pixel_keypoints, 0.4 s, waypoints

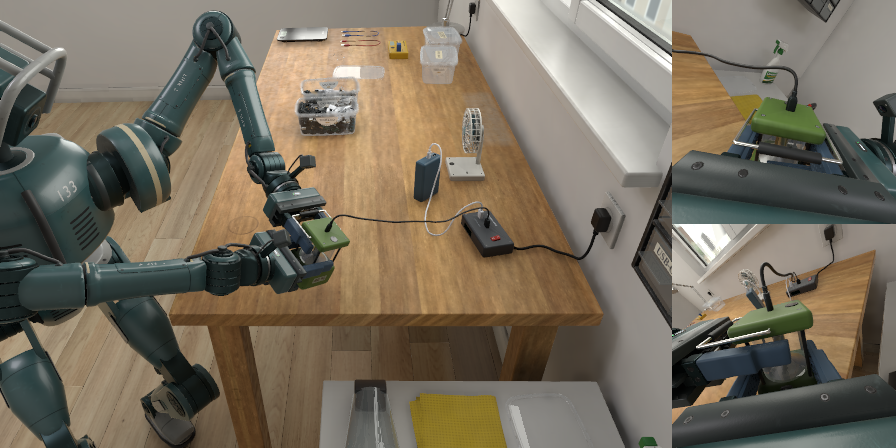R -37 55 1012, 72 -11 69, 56 68 -48, 57. L -28 35 994, 54 71 -44, -74 16 -65, 58. Camera 761, -3 -80 -60

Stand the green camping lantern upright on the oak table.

R429557499470523497489561502 L452459499470531503498521496
